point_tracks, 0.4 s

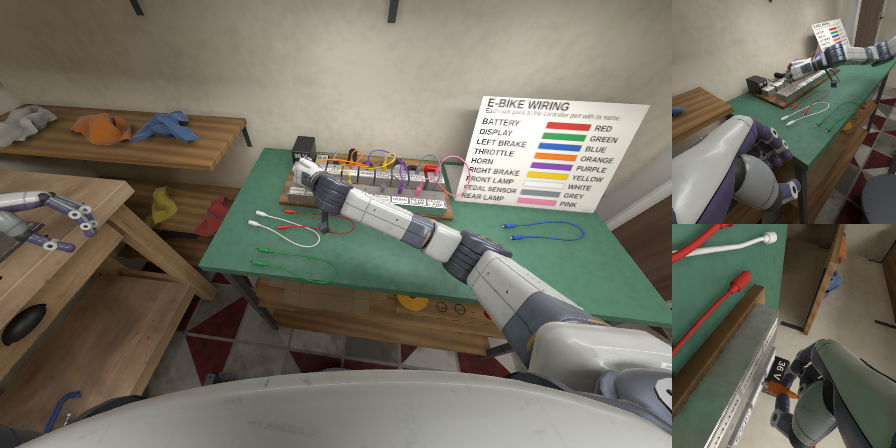R -61 -154 684, 24 -42 88, -96 -21 16, 0, tips 18 35 106, 19 56 108, 7 45 63, -10 43 56, -22 42 51. L -495 27 428, 50 69 52, -61 71 -36, 24, tips 15 -28 124, 21 -66 125, 4 -66 125, -12 -67 122, -27 -69 109. Base. Camera 537, 0 -61 -79
0: (300.2, 182.7, 0.578)
1: (318.2, 173.2, 0.682)
2: (311.8, 172.0, 0.685)
3: (0.018, 0.035, 0.106)
4: (0.019, 0.056, 0.108)
5: (0.007, 0.045, 0.063)
6: (-0.010, 0.043, 0.056)
7: (-0.022, 0.042, 0.051)
10: (-5.4, 188.8, 0.365)
11: (64.0, 245.7, 0.420)
12: (87.4, 228.9, 0.436)
13: (0.015, -0.028, 0.124)
14: (0.021, -0.066, 0.125)
15: (0.004, -0.066, 0.125)
16: (-0.012, -0.067, 0.122)
17: (-0.027, -0.069, 0.109)
base: (0.000, 0.000, 0.000)

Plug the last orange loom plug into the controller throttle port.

0: (302.3, 184.2, 0.581)
1: (318.8, 174.3, 0.686)
2: (312.6, 172.8, 0.688)
3: (0.020, 0.054, 0.095)
4: (0.023, 0.038, 0.096)
6: (-0.010, 0.042, 0.056)
10: (-5.4, 188.7, 0.365)
11: (64.1, 245.6, 0.420)
12: (87.3, 229.0, 0.436)
